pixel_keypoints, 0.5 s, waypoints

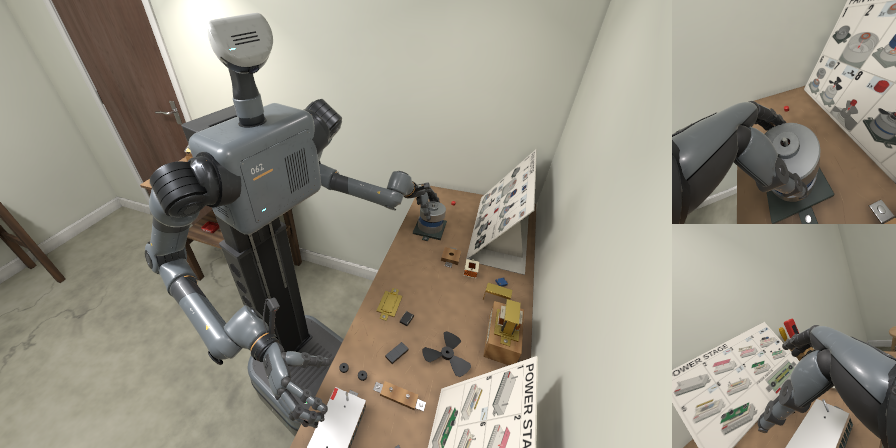R -28 332 691, 94 34 9, -8 44 -90, 96, tips 17 -13 122, 29 106 123, 6 107 125, -18 107 121. L 374 -57 1316, 48 79 38, -44 59 -68, 90, tips 17 4 124, 29 -103 124, 6 -102 125, -14 -43 56. Base. Camera 897, -7 -78 -62

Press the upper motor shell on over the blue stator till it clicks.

R430712500i500500500m500500500r500500500 L582443507590491511596471503t503465500i498519504m499519500r500500500 B500500500
